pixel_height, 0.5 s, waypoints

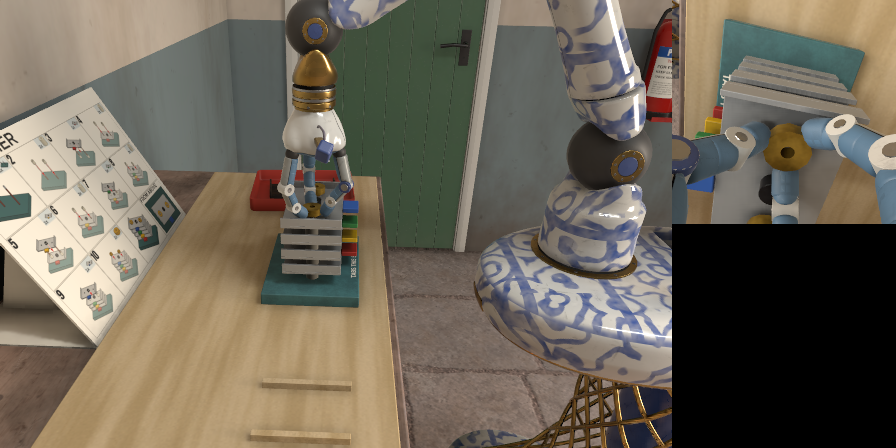R -28 330 716, 0 100 0, -94 -1 33, 23, tips 0 -18 146, 18 10 147, -16 10 146. Base. Camera 487, 1 45 89, 100 -2 0

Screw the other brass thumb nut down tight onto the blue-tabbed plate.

R313204158500630500485t501512495i481491491m513491493 B500500500
